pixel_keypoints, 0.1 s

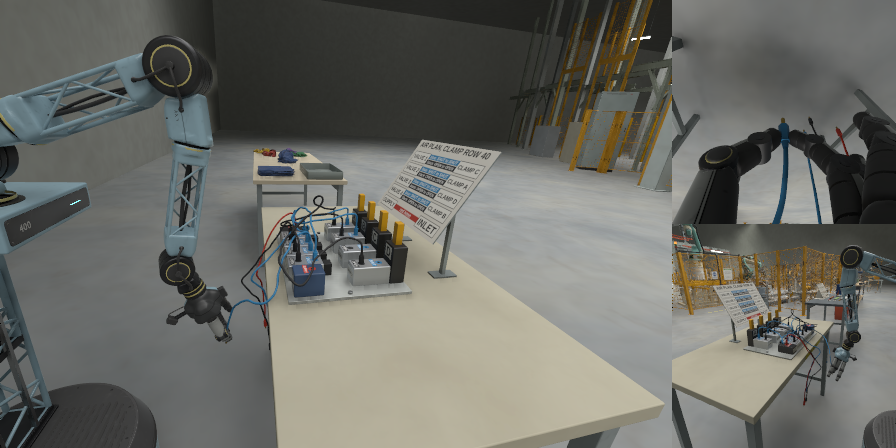R -337 331 941, 27 81 52, -46 -36 81, 6, tips 0 -15 175, 30 95 176, 0 14 177, -30 101 174. Base. Camera 1309, 5 -94 -32

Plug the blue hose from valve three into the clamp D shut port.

R367597477385645476384640469t500529484i500500500m500454469r500496501 B500500500
